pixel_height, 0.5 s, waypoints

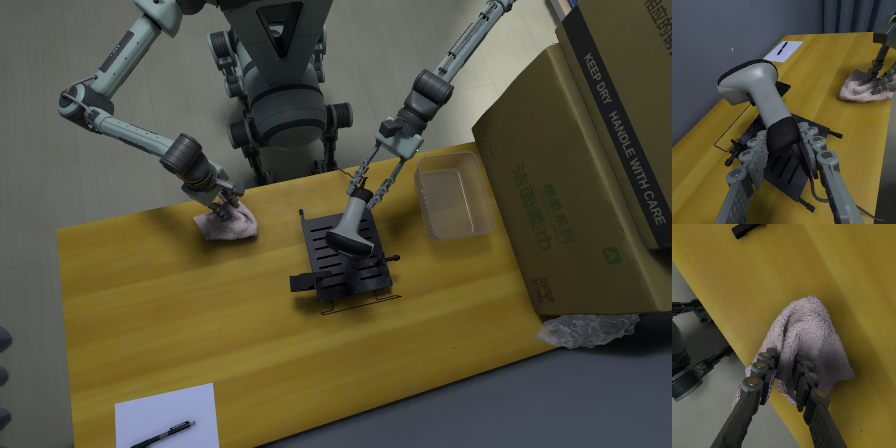R -185 849 261, 16 98 -10, -49 -1 -87, 22. L 128 697 256, -46 58 -67, -79 7 60, 39. Camera 886, 9 96 26, 100 -10 0

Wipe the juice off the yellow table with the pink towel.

R200212031502500501491 L362193189500500500491
